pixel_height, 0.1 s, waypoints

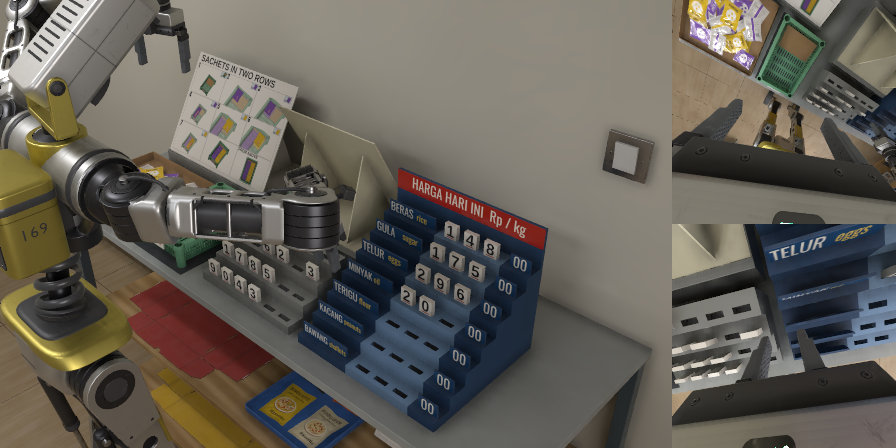R -37 882 1279, 19 97 18, 71 0 -71, 37. L -393 573 1614, 0 100 0, 88 0 -47, 110. Base. Camera 1043, -1 53 85, 100 2 0

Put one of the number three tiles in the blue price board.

R312257152501501500500 L163062470500502500500 B499500500
